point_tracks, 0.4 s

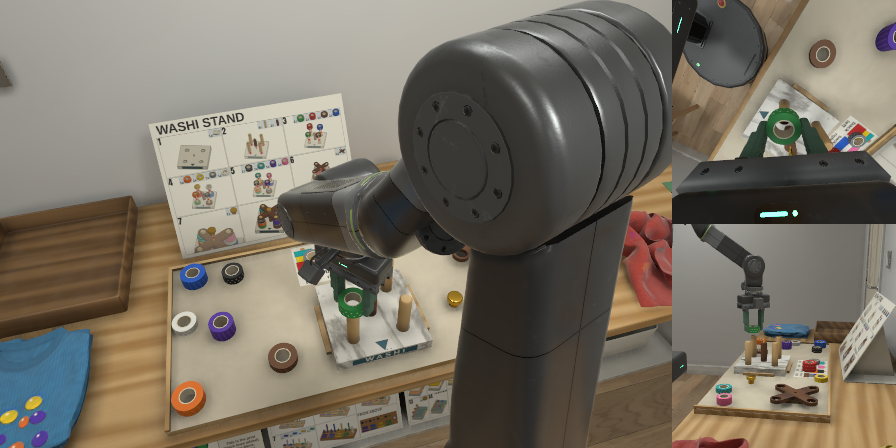R 28 123 734, 3 73 68, -81 -38 45, 46. Base. Camera 741, -3 -73 -68
0: (351.8, 247.4, 0.653)
1: (369.5, 308.1, 0.720)
2: (336.0, 289.8, 0.749)
base: (0.000, 0.000, 0.000)

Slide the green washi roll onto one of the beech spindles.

0: (351.6, 252.6, 0.661)
1: (367.6, 311.2, 0.729)
2: (337.4, 294.6, 0.756)
